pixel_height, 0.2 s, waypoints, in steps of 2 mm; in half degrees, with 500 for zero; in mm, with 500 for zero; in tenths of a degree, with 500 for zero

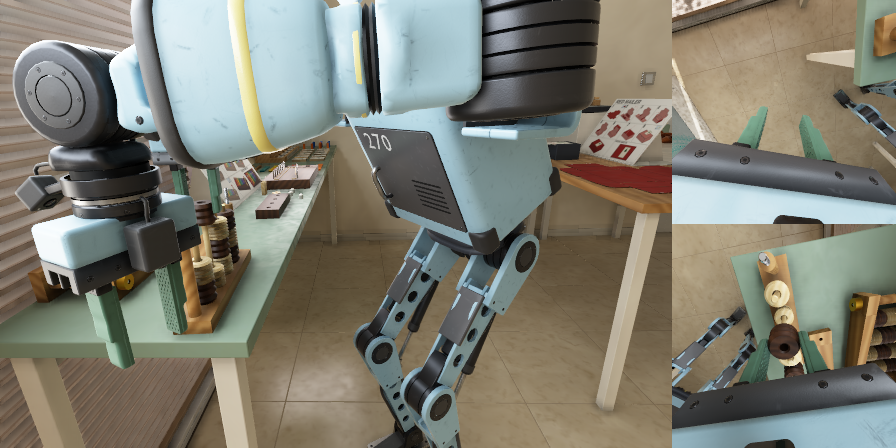R -232 158 602, -1 100 1, -100 -1 -1, 40. L -181 198 295, 0 100 -1, 49 1 87, 46. Base. Camera 1109, -1 32 95, 100 5 0

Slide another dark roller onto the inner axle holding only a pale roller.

R202218463500500500489 L149334455 B500500500
